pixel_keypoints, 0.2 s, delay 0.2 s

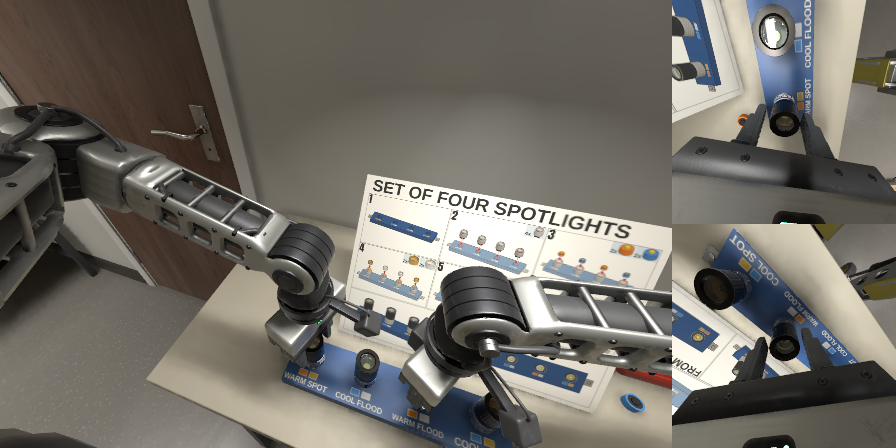R 133 232 392, 0 74 67, -79 42 -46, 48. L -37 193 435, 0 74 67, -61 53 -58, 48. Base. Camera 508, 0 -74 -67

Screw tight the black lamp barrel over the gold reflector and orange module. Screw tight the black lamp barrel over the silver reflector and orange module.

R614684499585700523596778474 L472616501481709489473648511 B500500500
